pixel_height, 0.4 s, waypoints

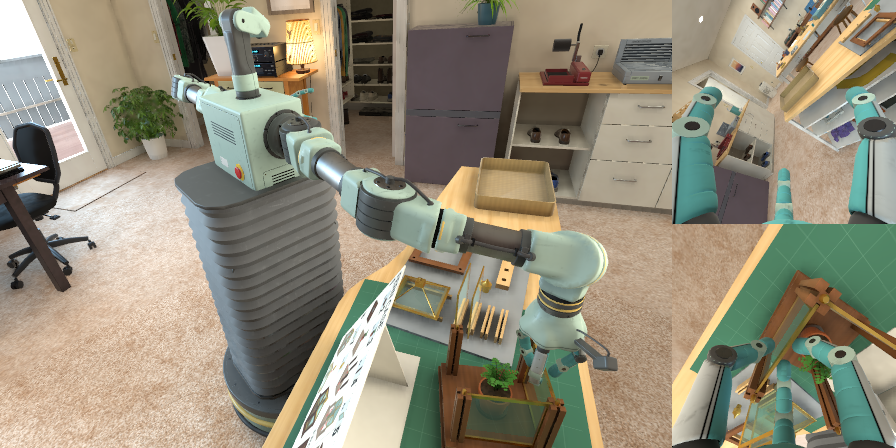R 316 584 425, 3 100 -2, -98 3 18, 24, tips 0 -21 147, 17 10 147, -17 10 147. L -139 406 1539, 95 13 -29, -31 36 -88, 142, tips 0 82 147, 71 -41 147, -71 -41 147. Base. Camera 740, -4 52 85, 100 7 0

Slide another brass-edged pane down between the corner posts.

R536337202492504492501t500500499i499500500m500500500 L308111334500500500500 B500500500
